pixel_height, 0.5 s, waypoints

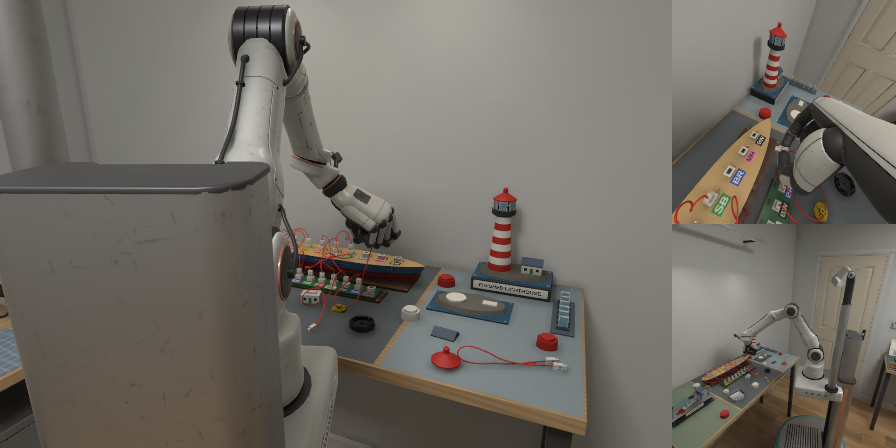R 92 411 1152, 10 94 31, 92 4 -39, 0, tips 23 53 154, 26 79 156, 9 64 88, -15 62 79, -32 59 72. Base. Camera 534, -1 29 96, 100 2 0

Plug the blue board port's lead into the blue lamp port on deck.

R373236143487425496500t504524487i504477486m500500499r500501500l501500500 B500500500
